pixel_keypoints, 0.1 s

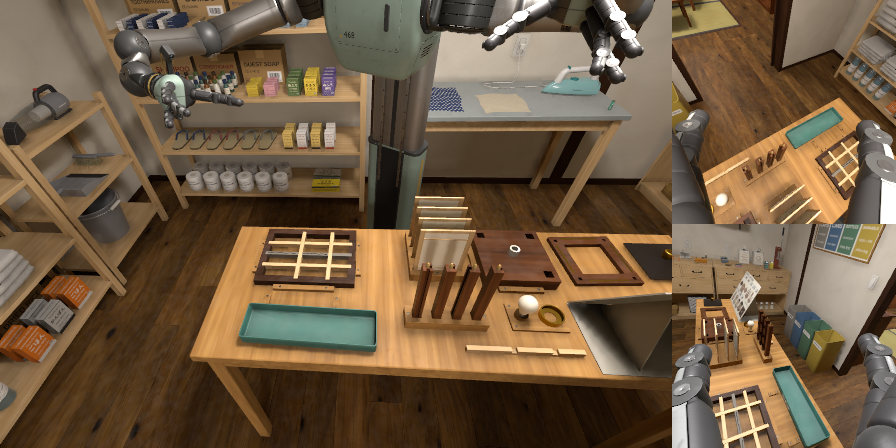R -269 -255 704, 87 39 -31, -46 43 -78, 126, tips 0 -75 145, 23 102 129, 0 74 147, -23 102 129. L 304 -252 477, -56 82 -11, -77 -47 44, 126, tips 0 76 145, 23 -101 131, 0 -74 147, -23 -101 131. Base. Camera 794, -4 -73 -69

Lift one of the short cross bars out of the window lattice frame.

R341308515401324508352339521t500507500i500500500m500493500r500500500 L739161479654233463752283507t500493500i500499499m500507500r500499499 B500500500
